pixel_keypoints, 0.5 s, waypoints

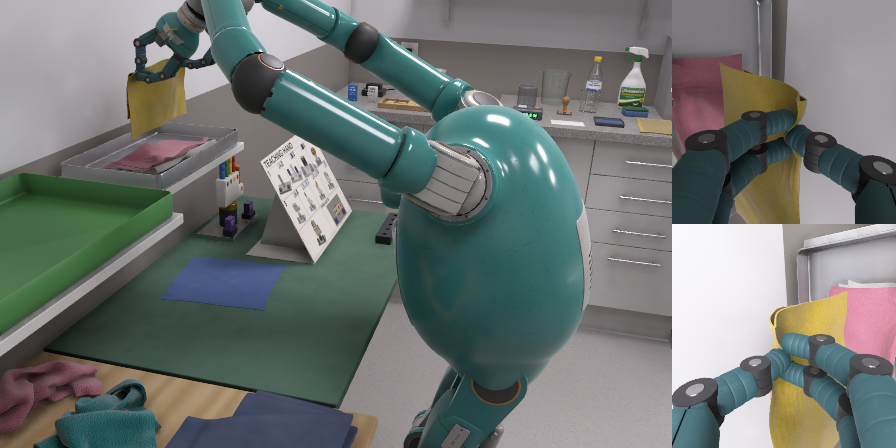R -331 -364 1580, -70 56 45, 65 76 7, 0, tips 0 -4 141, 12 6 145, -12 3 146. L -381 -299 1418, -69 57 43, -66 -75 -7, 0, tips 0 10 142, 12 -1 144, -12 0 144. Base. Camera 776, 3 -93 -36

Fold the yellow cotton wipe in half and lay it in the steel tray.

R363208512328257511334267511t500518490i500484491m500480489 L322223513284277513290289513t500481490i500517491m500515491 B500500500
